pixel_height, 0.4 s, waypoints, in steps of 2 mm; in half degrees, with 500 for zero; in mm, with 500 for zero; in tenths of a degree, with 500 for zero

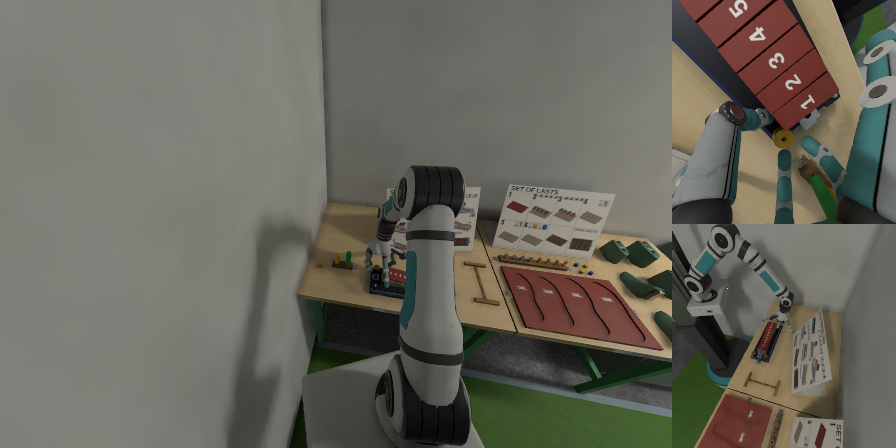R 173 786 560, -9 97 -23, -98 -4 19, 47, tips 0 -33 146, 112 -36 129, 18 25 146, -17 25 147, -112 -36 129. Base. Camera 1634, 0 69 72, 100 0 0

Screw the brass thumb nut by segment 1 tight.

R374261437502482505496t500504500i500500500m501500500r500500500l501500500 B500500500
